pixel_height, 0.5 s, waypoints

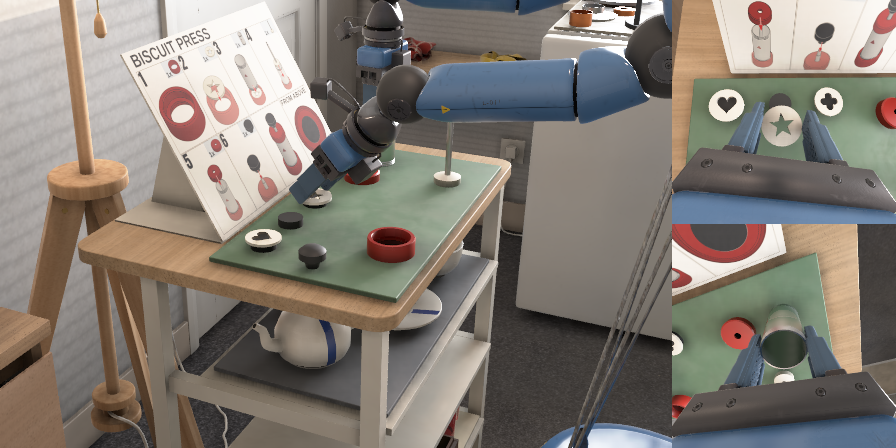R 80 481 1497, 0 100 0, 52 0 85, 51. L -31 497 1212, -55 73 40, 60 0 80, 49. Base. Camera 579, 0 42 91, 100 0 0

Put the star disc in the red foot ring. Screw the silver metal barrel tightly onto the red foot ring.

R380113099500500500491 L381200084500491500492 B500500500
